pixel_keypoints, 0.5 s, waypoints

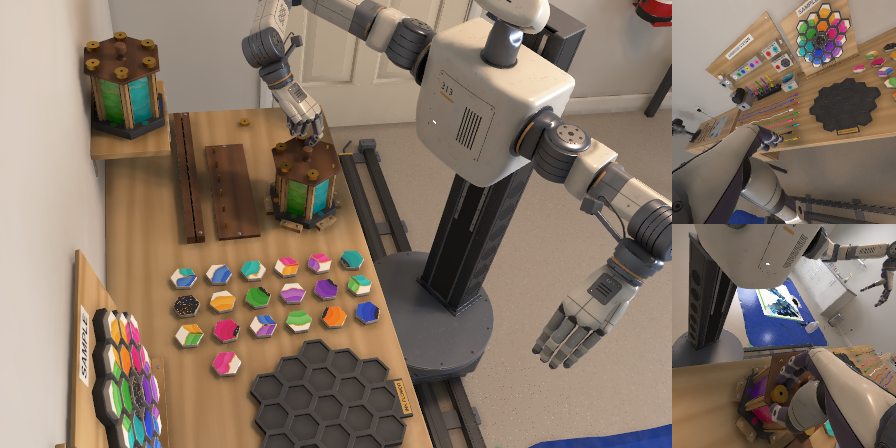R -78 -204 1566, -11 66 74, 84 46 -29, 29, tips 15 25 124, 23 68 125, 6 69 125, -10 43 56, -22 41 51. L 366 173 1100, -11 66 74, 76 -42 49, 96, tips 15 12 123, 21 -106 124, 4 -106 125, -13 -107 122, -28 -104 102. Base. Camera 1197, 11 -66 -74

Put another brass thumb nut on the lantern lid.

R469303500456358501475374499t500495500i500504500m500503500r500499508l500498507 L753593500 B500500500
